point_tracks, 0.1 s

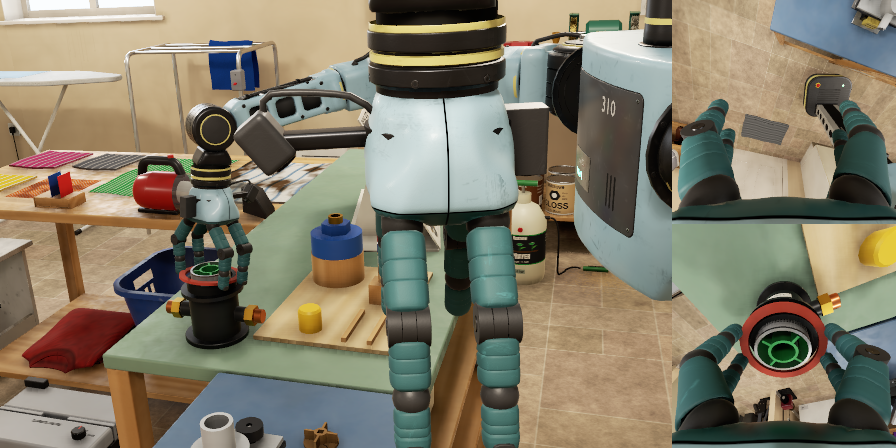R -192 72 1153, -4 97 23, 76 18 -63, 83, tips 19 -50 131, 19 49 132, -19 50 132, -19 -50 131. L 52 64 379, 5 94 33, 1 -33 94, 112, tips 19 66 131, 19 -66 131, -19 -66 131, -19 66 131. Base. Camera 548, -5 -94 -33
0: (209.9, 193.3, 1.125)
1: (188.7, 262.7, 1.186)
2: (232.6, 277.5, 1.121)
3: (0.019, -0.050, 0.131)
4: (0.019, 0.049, 0.132)
5: (-0.019, 0.050, 0.132)
6: (-0.019, -0.050, 0.131)
10: (435.8, 114.6, 0.339)
11: (425.1, 294.5, 0.441)
12: (455.9, 426.8, 0.317)
13: (0.019, 0.066, 0.131)
14: (0.019, -0.066, 0.131)
15: (-0.019, -0.066, 0.131)
16: (-0.019, 0.066, 0.131)
base: (0.000, 0.000, 0.000)

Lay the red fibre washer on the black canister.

0: (201.1, 199.2, 1.115)
1: (190.8, 267.8, 1.181)
2: (228.3, 280.5, 1.125)
3: (0.019, -0.042, 0.132)
4: (0.019, 0.036, 0.132)
5: (-0.019, 0.036, 0.132)
6: (-0.019, -0.037, 0.132)
10: (436.2, 114.2, 0.339)
11: (425.5, 294.0, 0.441)
12: (456.4, 426.2, 0.317)
